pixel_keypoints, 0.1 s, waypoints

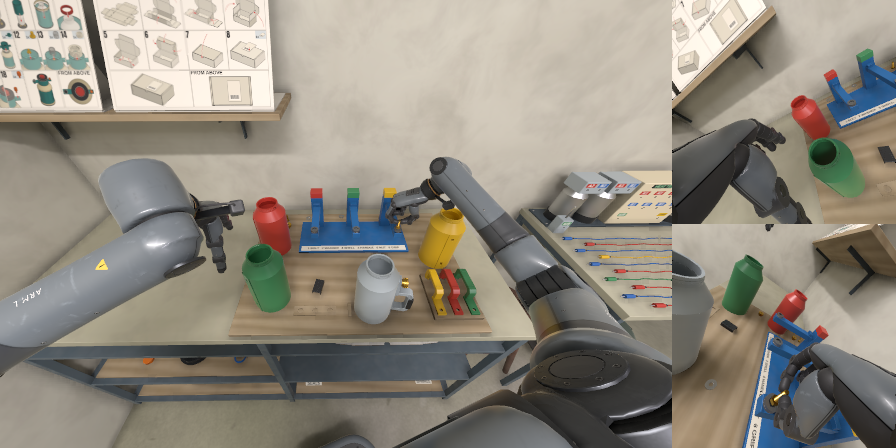R 205 -4 758, -5 74 67, -96 -23 18, 0, tips 17 35 108, 25 54 109, 6 45 65, -13 42 58. L -237 42 477, 0 74 67, 31 63 -71, 96, tips 17 13 122, 29 -106 123, 6 -107 125, -18 -107 121. Base. Head -18 42. Camera 683, 0 -74 -67

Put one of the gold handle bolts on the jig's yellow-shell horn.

R570454503564499504558497504t501503499i500497498m500499501r500500500 L363458499 B500500500
